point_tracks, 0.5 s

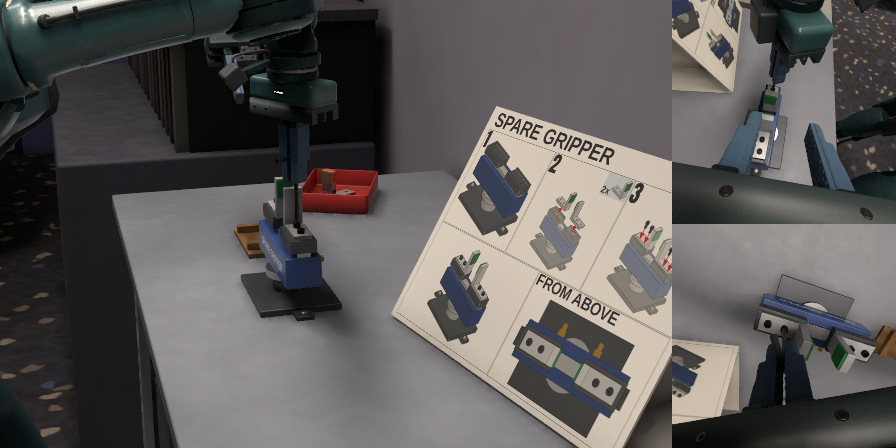R -53 -66 1322, 1 95 31, -73 -21 65, 5. L -107 -181 1422, 22 80 -56, -96 9 -26, 42. Base. Camera 541, 0 -95 -31
0: (291.7, 77.6, 1.284)
1: (300.5, 173.1, 1.314)
2: (286.9, 169.7, 1.330)
10: (241.8, 29.7, 1.489)
11: (234.5, 91.7, 1.414)
12: (279.4, 89.1, 1.430)
base: (0.000, 0.000, 0.000)

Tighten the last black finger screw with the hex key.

0: (292.1, 78.1, 1.287)
1: (290.5, 173.7, 1.315)
2: (296.4, 169.8, 1.333)
10: (242.1, 29.9, 1.490)
11: (234.8, 91.8, 1.414)
12: (279.6, 89.3, 1.430)
